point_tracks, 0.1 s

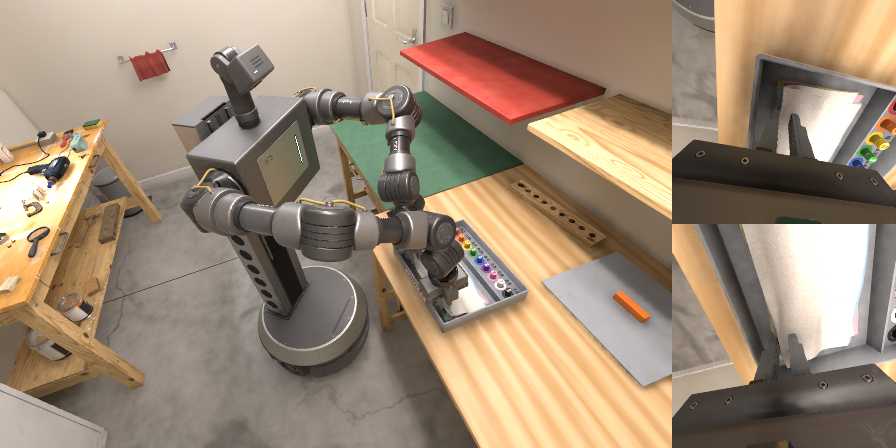R 290 210 903, 25 66 71, 92 -39 4, 15. L 241 102 1022, 25 67 70, 92 -39 5, 15. Base. Camera 860, -16 -70 -70
0: (441.9, 276.8, 0.818)
1: (437.1, 303.9, 0.902)
2: (448.9, 298.7, 0.903)
10: (410.6, 230.6, 0.938)
11: (419.4, 254.3, 1.023)
12: (408.9, 258.8, 1.021)
base: (0.000, 0.000, 0.000)

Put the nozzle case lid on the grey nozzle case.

0: (442.1, 275.6, 0.815)
1: (437.3, 303.0, 0.899)
2: (449.1, 297.8, 0.900)
10: (410.6, 229.7, 0.936)
11: (419.5, 253.5, 1.020)
12: (409.0, 258.1, 1.019)
